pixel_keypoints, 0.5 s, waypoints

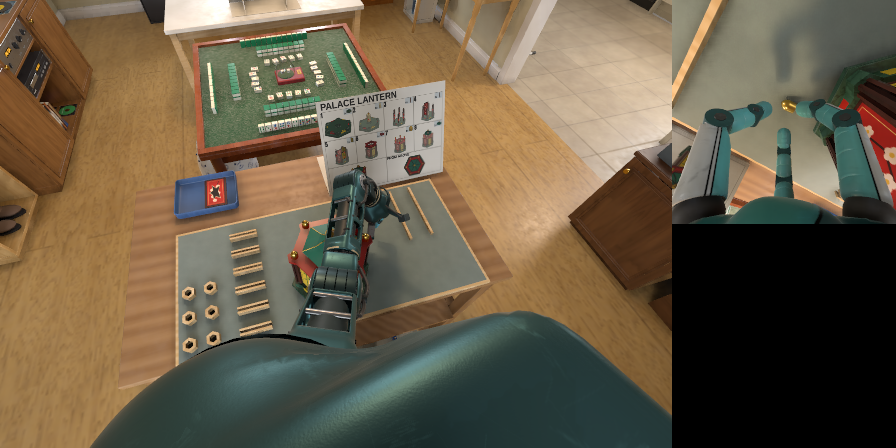R 94 11 906, 0 54 84, -87 42 -27, 34, tips 0 -25 153, 22 13 153, -22 13 153. Base. Head -37 57. Camera 834, 0 -54 -84

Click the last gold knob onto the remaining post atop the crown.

R534476532535508525522516528t500500500i501501500m499500500 B500500500
